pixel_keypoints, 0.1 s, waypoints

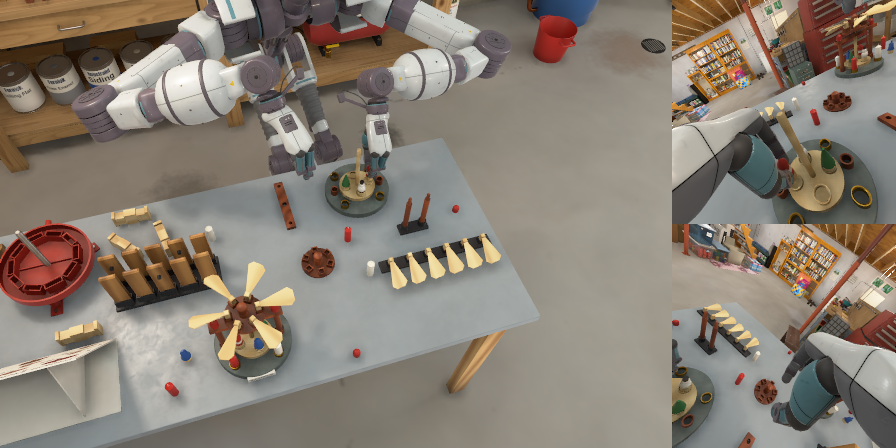R -91 -147 1329, 3 58 81, 51 69 -52, 22, tips 21 29 153, 23 87 155, 9 54 93. L 103 -164 1549, -11 65 75, -32 -74 60, 3, tips 21 -42 153, 24 -74 155, 9 -56 79. Base. Camera 1299, 0 -55 -83

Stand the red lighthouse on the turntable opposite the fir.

R460363500459405502469423499t500501500i500501500m500500500 L540371500532415498533420502t502488497i501511497m500500500 B500500500
